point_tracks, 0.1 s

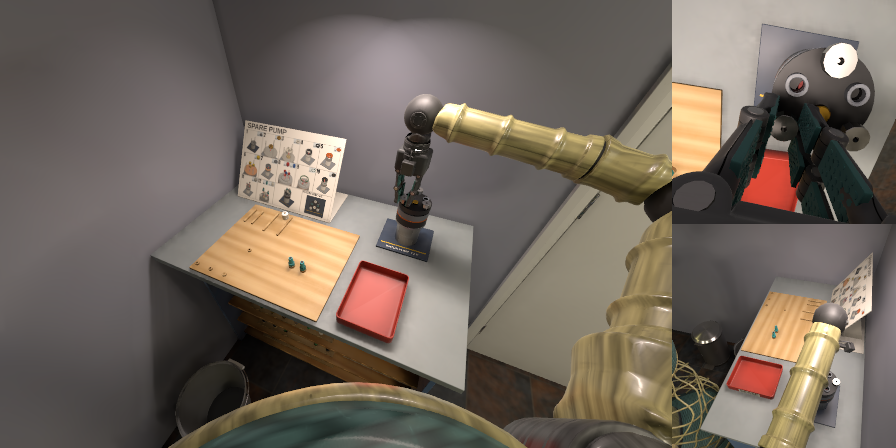R 203 -83 749, 0 73 68, 86 35 -38, 21. Base. Head -13 43. Camera 1525, 0 -73 -68
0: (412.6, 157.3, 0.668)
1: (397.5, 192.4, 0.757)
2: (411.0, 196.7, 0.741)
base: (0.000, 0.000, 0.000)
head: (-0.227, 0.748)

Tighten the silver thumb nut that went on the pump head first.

0: (412.9, 157.6, 0.667)
1: (399.2, 192.8, 0.756)
2: (409.7, 196.7, 0.742)
